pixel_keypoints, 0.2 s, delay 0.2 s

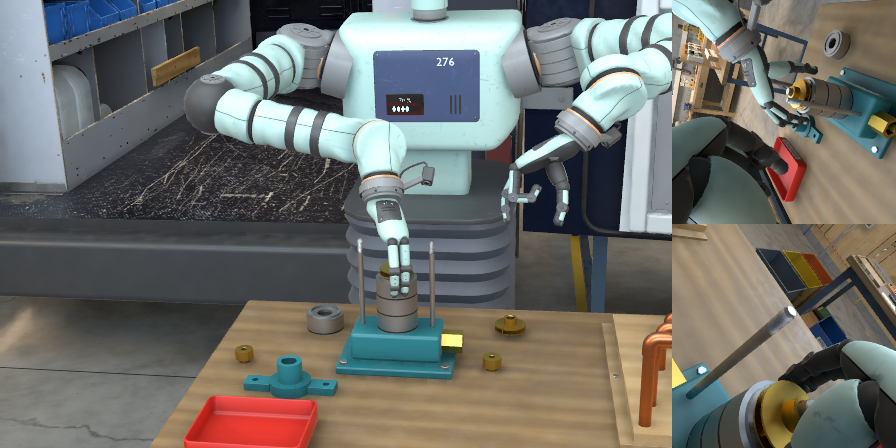R 89 79 1442, 4 95 32, 7 32 -95, 70, tips 12 -2 105, 18 80 106, 3 81 106. L 267 -10 1344, -8 99 -9, 96 5 -27, 36, tips 12 -6 104, 13 -73 105, 5 -36 62. Base. Camera 673, -4 -95 -32

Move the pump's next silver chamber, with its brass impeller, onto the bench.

R557463500556566495563594505t500506500i500493500m500490500 L699358500713489500675486500t500500500i500501500m500500500 B500500500
